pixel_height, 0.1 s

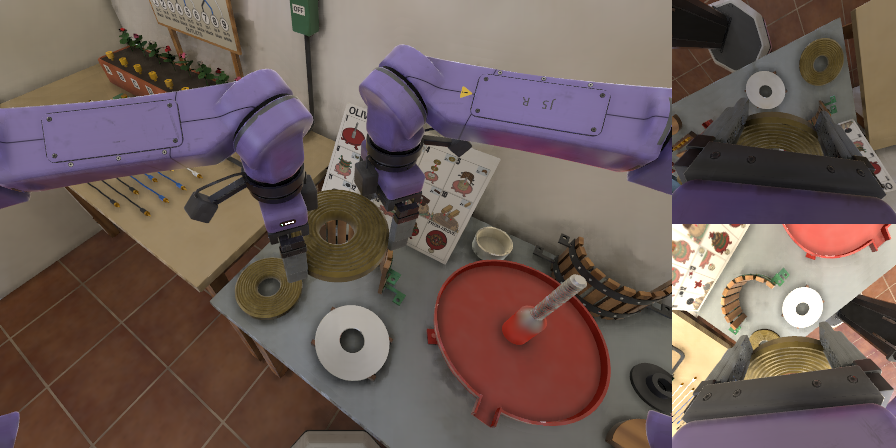R 74 395 325, 1 100 1, 35 0 -94, 94. L -72 394 270, -1 100 -1, -34 0 94, 94. Base. Head 0 52. Camera 756, 0 79 62, 100 0 0

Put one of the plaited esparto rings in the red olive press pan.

R379216361499501501500 L289242363501499499500 B501500485 E500499
